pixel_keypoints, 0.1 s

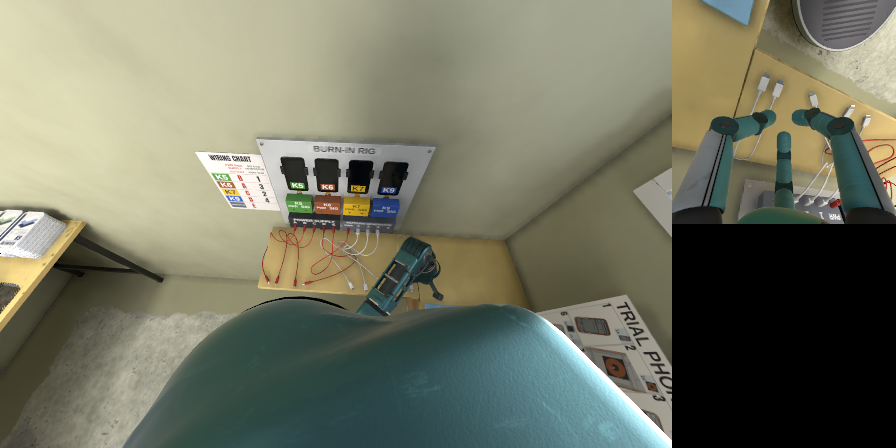R 253 188 798, -11 44 89, -98 -18 -4, 23, tips 0 -20 153, 17 10 153, -17 10 153. Base. Head -30 57. Camera 855, 0 -54 -84

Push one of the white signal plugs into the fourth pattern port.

R584569537573586527565584527t500499501i500500501m500500501 B500500500
